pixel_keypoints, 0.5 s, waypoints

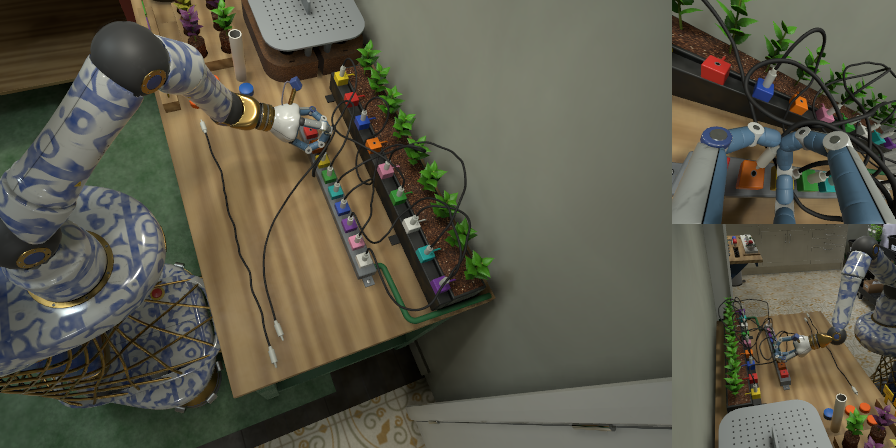R -15 -220 1015, 88 11 46, 13 88 -45, 1, tips 0 -13 133, 1 2 133, -8 6 132. Base. Camera 929, 9 -41 -90

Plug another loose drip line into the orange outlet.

R445350509490359511492372507t500515489i480487480m516490484 B500500500
